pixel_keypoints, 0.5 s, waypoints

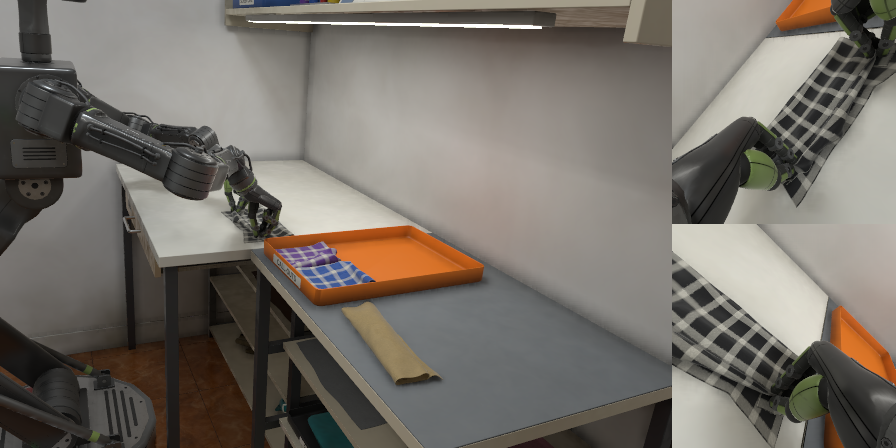R -193 21 1531, -8 96 28, 89 -7 46, 0, tips 15 29 126, 23 43 123, 5 40 122, -10 43 56, -22 42 51. L -297 -47 1717, -9 95 30, -99 -6 -11, 0, tips 15 -42 124, 26 -49 125, 4 -50 126, -11 -43 56, -22 -42 51. Base. Camera 1318, 7 -95 -30

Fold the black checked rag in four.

R429446500422513497434511502t494478499i498496498m501497498r500500500l500500500 L402418501395476501405476502t502480492i494510496m501510494r500500500l500500500 B500500500
